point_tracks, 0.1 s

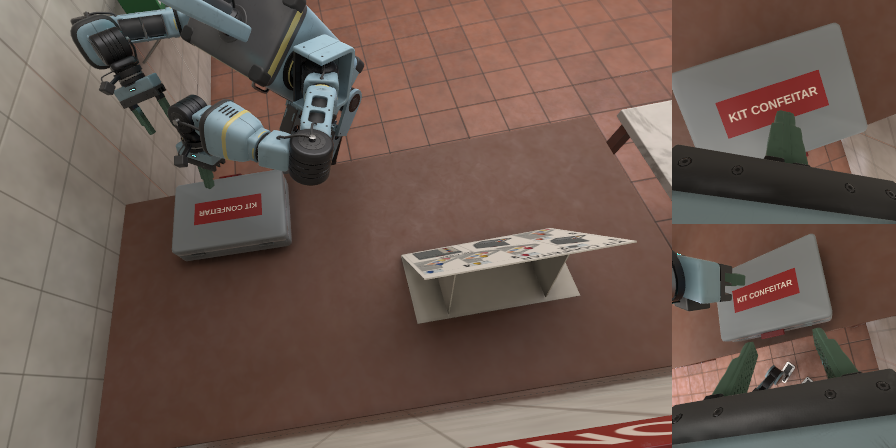R -475 -269 989, 34 78 52, -94 25 24, 66. L -349 -112 995, -3 70 72, -91 -32 27, 0. Base. Camera 1816, -11 -43 -90
0: (133.2, 81.0, 0.926)
1: (174.2, 119.3, 0.979)
2: (148.2, 129.3, 0.999)
10: (197.5, 145.1, 0.909)
11: (205.2, 181.2, 0.998)
12: (211.1, 183.3, 0.993)
base: (0.000, 0.000, 0.000)

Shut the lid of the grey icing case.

0: (133.2, 81.0, 0.926)
1: (174.1, 119.3, 0.979)
2: (148.2, 129.3, 0.999)
10: (204.7, 145.0, 0.956)
11: (211.4, 179.3, 1.046)
12: (217.1, 181.3, 1.040)
